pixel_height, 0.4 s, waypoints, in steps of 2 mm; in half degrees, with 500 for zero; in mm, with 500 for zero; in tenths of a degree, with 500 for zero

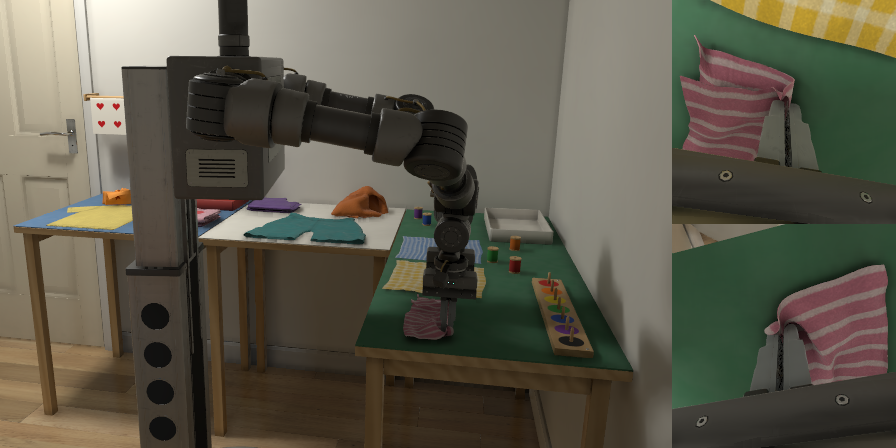R 244 548 1259, 0 100 0, -98 0 18, 2. L 275 549 1427, 0 100 0, 98 0 -18, 2. Base. Camera 1332, 0 25 97, 100 -1 0

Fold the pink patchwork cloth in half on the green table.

R456326392500501500538 L456297392500500500538 B500500500
